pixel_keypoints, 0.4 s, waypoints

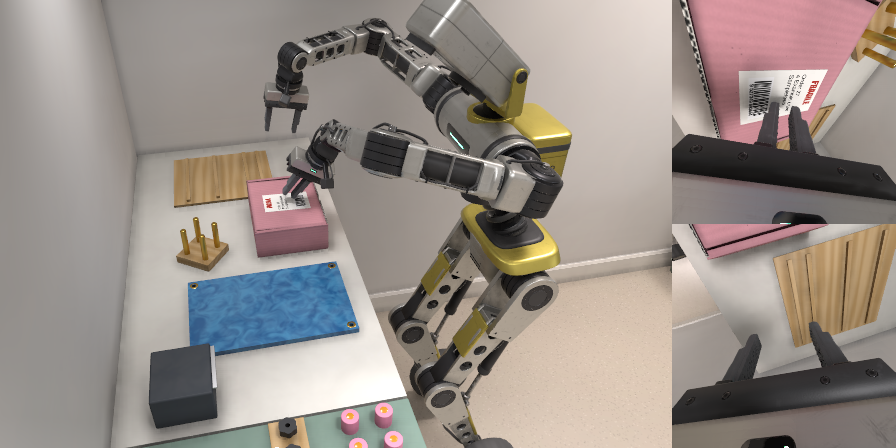R -150 -265 1641, -21 73 66, -96 -3 -27, 63. L -114 -83 1521, -55 59 59, -83 -32 -45, 14. Base. Camera 934, 0 -81 -59

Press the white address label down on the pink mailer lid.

R451297500 L483409506452451506464458505 B500500500
